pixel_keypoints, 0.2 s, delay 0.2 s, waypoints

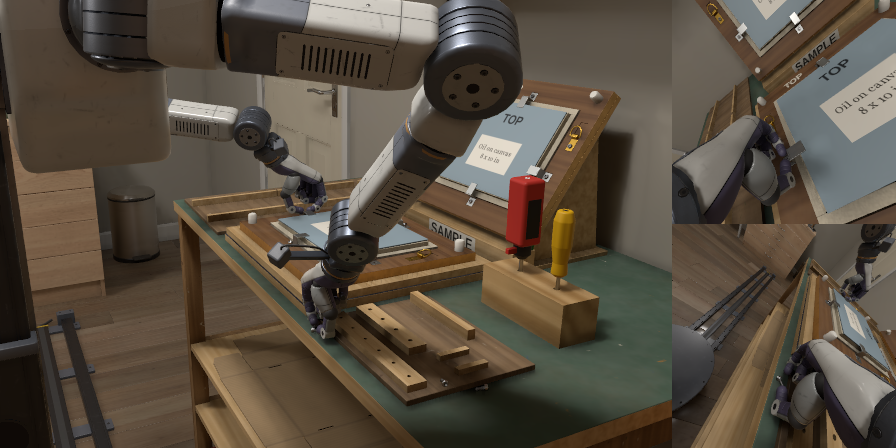R -26 169 1099, 0 95 30, -35 -28 89, 9, tips 18 30 106, 18 64 108, 7 44 74, -10 40 66, -22 39 60. L -64 -19 1516, 2 96 28, -89 15 -42, 1, tips 18 -33 106, 19 -54 108, 7 -44 71, -10 -41 64, -21 -39 57. Base. Camera 493, 0 -95 -30

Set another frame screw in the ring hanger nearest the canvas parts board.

R482556501485667505481659498t500505500i501491500m500500499r500500500l500500500 L467392496463475496475473497t500502500i499493500m500500502r500500500l500500502 B500500500
